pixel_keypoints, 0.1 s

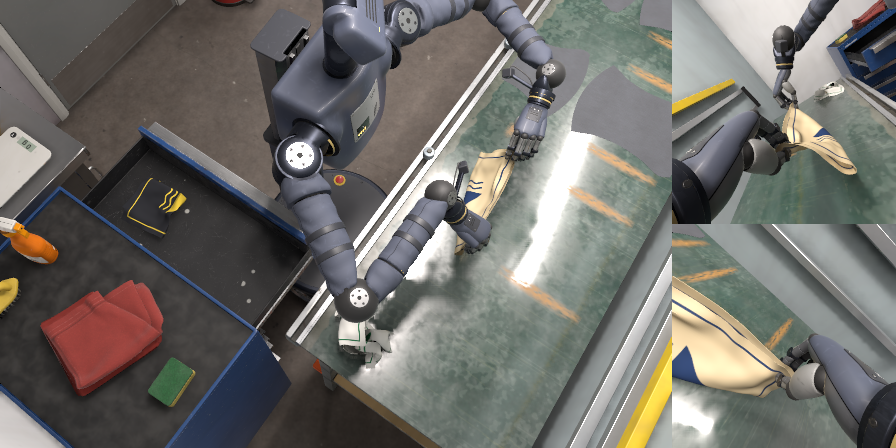R 345 30 1511, 3 33 94, 90 41 -18, 0, tips 17 44 122, 22 57 126, 4 55 124, -13 50 122, -28 52 109. L 464 -187 1564, -18 74 65, 36 -57 74, 0, tips 15 -47 121, 21 -58 126, 4 -56 125, -12 -51 122, -27 -53 109. Base. Camera 1581, -2 -38 -92

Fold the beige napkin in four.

R643487498628515496635519496t501514494i498487495m500496498r500500500l500500500 L686339509671395507670400507t502488495i500513495m500504498r500500500l500500500 B500500500
